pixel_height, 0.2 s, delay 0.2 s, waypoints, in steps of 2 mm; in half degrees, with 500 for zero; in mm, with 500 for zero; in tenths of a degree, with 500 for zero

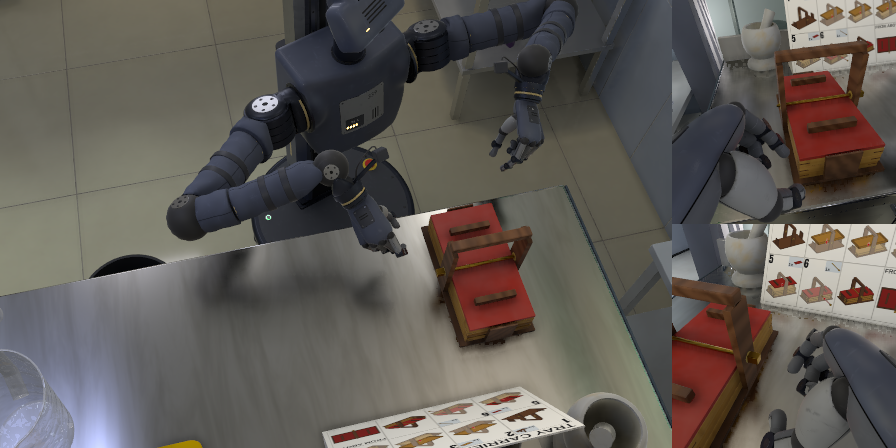R 159 1421 755, 60 80 7, 23 -9 -97, 25, tips 16 19 106, 16 74 107, 7 43 74, -10 40 66, -22 39 59. L 382 1401 945, -47 82 -33, -37 16 92, 18, tips 15 -24 124, 15 -70 125, 6 -44 74, -10 -40 66, -21 -39 59. Base. Camera 2396, 1 87 49, 100 -1 0

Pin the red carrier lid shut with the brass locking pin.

R399234489500500501499t500501499i500500500m500500500r500500500l500500500 L500156499500501500501t500501500i499500500m500500500l500500500 B501500500
